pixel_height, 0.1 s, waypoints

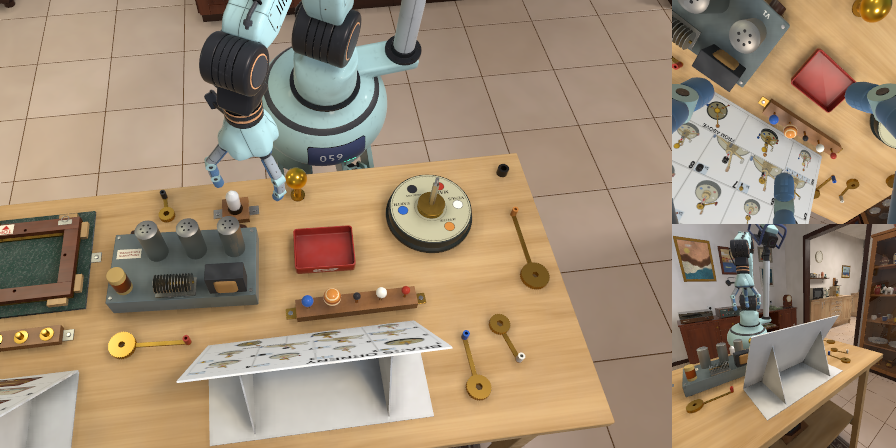R -141 816 603, -1 100 0, 97 1 24, 102, tips 0 -63 147, 49 29 147, -49 29 147. Base. Camera 1128, 0 85 52, 100 0 0

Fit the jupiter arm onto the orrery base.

R306190271500497499479t500513500i491495500m509495500 B500500500
